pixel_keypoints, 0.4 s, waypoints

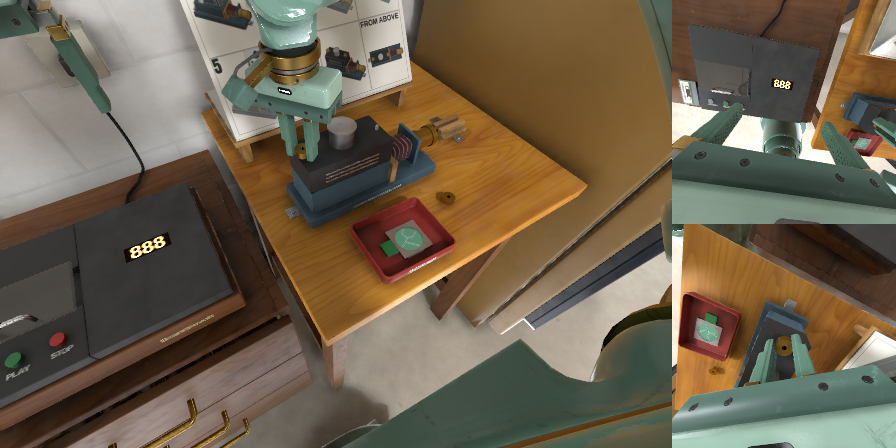R -51 -113 471, 0 58 81, -93 -30 22, 22. L -301 -110 312, 0 59 81, 89 -37 26, 110. Base. Camera 455, 0 -58 -81

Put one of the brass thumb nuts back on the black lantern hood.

R456268500482391498448379502 L103123502 B500500500
